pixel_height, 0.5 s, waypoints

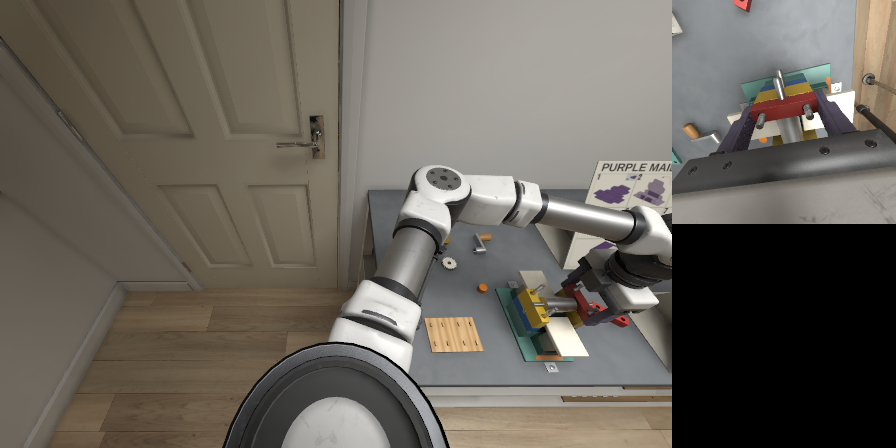R 522 549 243, 3 100 0, 0 0 -100, 75. Base. Head 0 50. Camera 671, 0 77 64, 100 0 0

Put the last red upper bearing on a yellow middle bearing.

R579300122500500500513
